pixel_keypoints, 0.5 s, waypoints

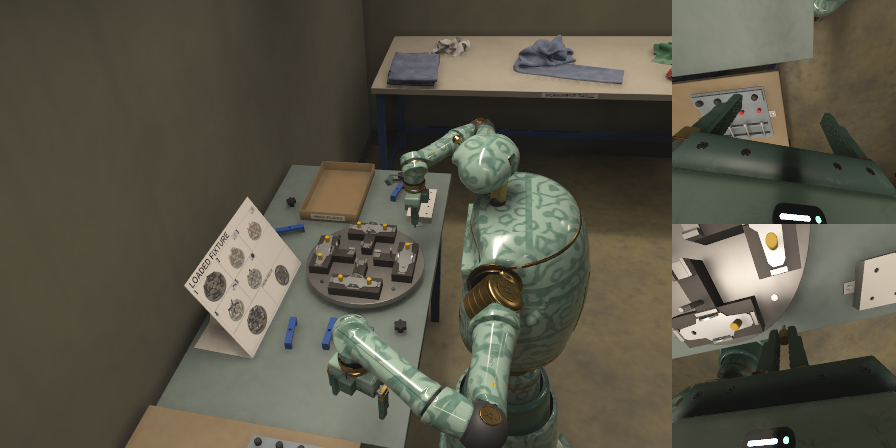R 260 -17 1912, 10 79 61, 25 -61 75, 13. L 51 386 1272, 9 79 60, 82 28 -49, 110. Base. Camera 2126, -9 -79 -61

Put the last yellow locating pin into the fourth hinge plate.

R565489435565538440566532435 L518709500548781500498743500
